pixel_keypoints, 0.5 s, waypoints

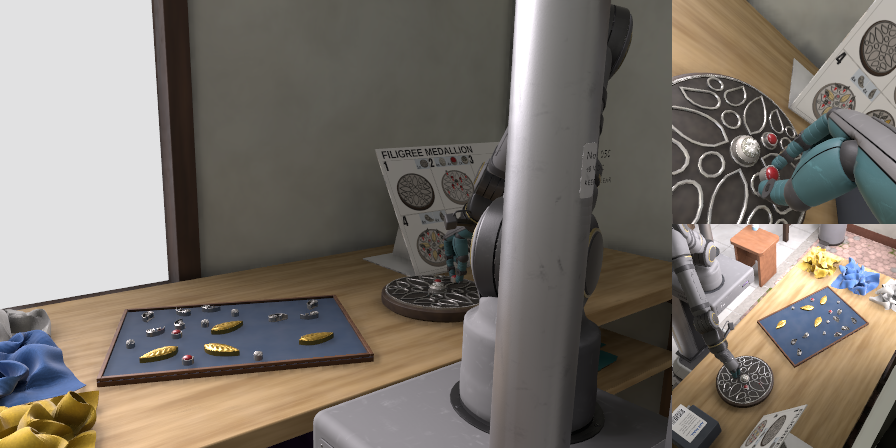R 220 93 1076, -1 97 22, -25 -22 94, 7, tips 13 24 105, 13 51 106, 6 37 60. Base. Camera 373, 0 -98 -21

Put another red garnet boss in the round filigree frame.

R625487506624585509619579503t500503500i500498499m500500500 B500500500
